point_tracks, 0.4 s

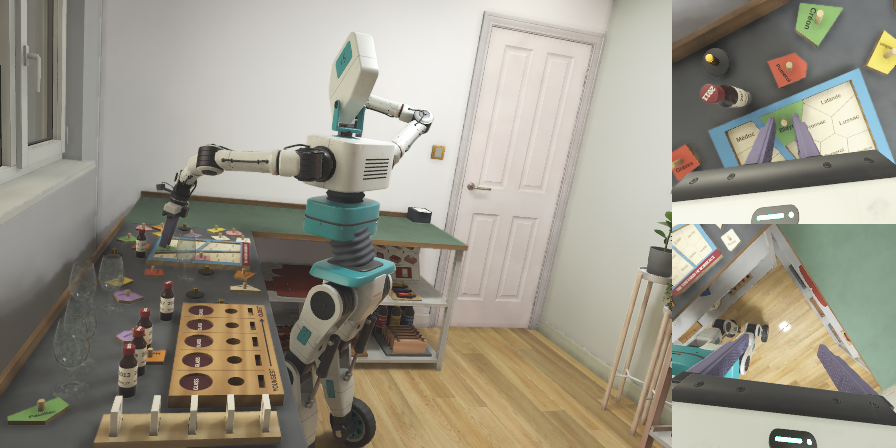R 49 -295 2207, -13 97 22, 54 -12 83, 128. L -649 70 1923, -36 91 22, 7 -21 97, 31. Base. Camera 614, 13 -97 -22
0: (349.9, 127.6, 2.180)
1: (337.1, 155.4, 2.145)
2: (354.8, 155.3, 2.268)
10: (173.4, 212.7, 1.896)
11: (166.9, 239.9, 1.948)
12: (161.6, 243.2, 1.898)
base: (0.000, 0.000, 0.000)

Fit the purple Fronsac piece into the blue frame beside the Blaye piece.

0: (349.9, 127.6, 2.180)
1: (337.1, 155.4, 2.145)
2: (354.9, 155.3, 2.268)
10: (173.8, 203.1, 1.861)
11: (165.3, 231.2, 1.907)
12: (162.6, 234.6, 1.858)
